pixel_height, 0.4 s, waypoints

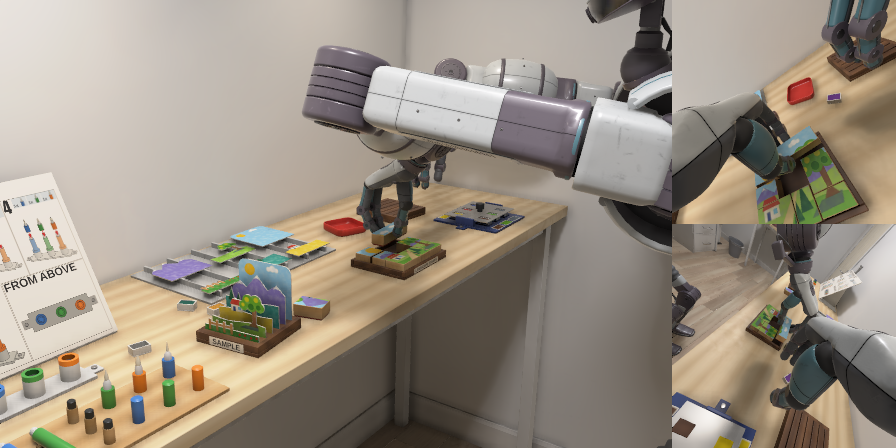R 227 435 1769, -1 100 0, -58 -1 -81, 59, tips 21 18 154, 30 97 155, 5 97 155. L 112 502 1587, 0 100 -1, 80 0 -60, 26, tips 22 -33 154, 30 -80 154, 5 -79 155. Base. Camera 571, 0 30 95, 100 0 0

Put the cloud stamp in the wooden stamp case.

R429176136500500500501t500500500i500499500m500499500 L385227064501506501485t499488497i500506498m500507498 B500500500
